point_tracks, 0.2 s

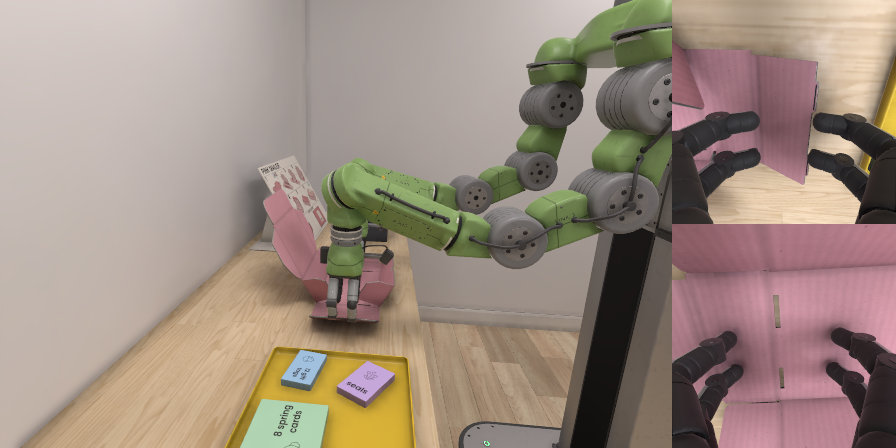R 49 118 1095, -3 97 26, -14 25 -96, 85, tips 18 -50 146, 18 51 147, -18 50 146, -18 -49 146. L 17 175 794, -1 95 30, -12 30 -95, 42, tips 18 30 131, 18 -28 130, -18 -28 130, -18 29 130. Base. Camera 418, 1 -96 -26
0: (354.4, 223.8, 1.065)
1: (354.4, 259.1, 1.146)
2: (350.6, 272.6, 1.045)
3: (0.018, -0.050, 0.146)
4: (0.018, 0.051, 0.147)
5: (-0.018, 0.050, 0.146)
6: (-0.018, -0.049, 0.146)
10: (344.9, 254.6, 0.757)
11: (342.0, 318.1, 0.765)
12: (345.1, 302.4, 0.823)
13: (0.018, 0.030, 0.131)
14: (0.018, -0.028, 0.130)
15: (-0.018, -0.028, 0.130)
16: (-0.018, 0.029, 0.130)
base: (0.000, 0.000, 0.000)

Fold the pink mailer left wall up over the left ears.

0: (354.6, 230.4, 1.069)
1: (355.1, 264.6, 1.154)
2: (351.1, 279.7, 1.046)
3: (0.019, -0.050, 0.146)
4: (0.018, 0.059, 0.147)
5: (-0.018, 0.051, 0.147)
6: (-0.018, -0.042, 0.148)
10: (343.9, 270.0, 0.744)
11: (340.0, 333.3, 0.758)
12: (343.5, 313.6, 0.819)
13: (0.018, 0.031, 0.131)
14: (0.018, -0.031, 0.131)
15: (-0.018, -0.031, 0.131)
16: (-0.018, 0.031, 0.131)
